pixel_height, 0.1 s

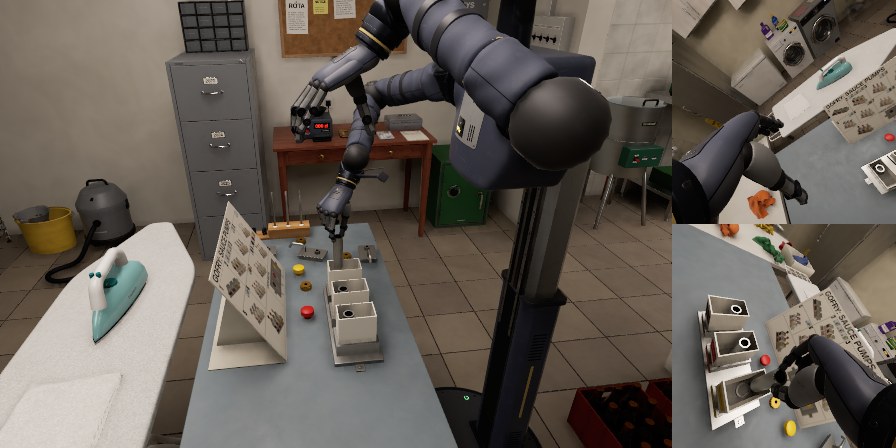R -8 589 1070, -2 100 0, -62 -1 -79, 11, tips 16 29 125, 17 65 126, 7 45 63, -10 43 56, -22 42 51. L -5 196 713, 0 100 0, 99 0 11, 96, tips 15 12 123, 21 -106 124, 4 -106 125, -13 -107 122, -28 -104 102. Base. Camera 807, -1 46 89, 100 2 0

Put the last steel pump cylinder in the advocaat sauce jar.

R337243191499500506489t502522493i502480493m500500500r500499500l501500500 L335130611 B500500500
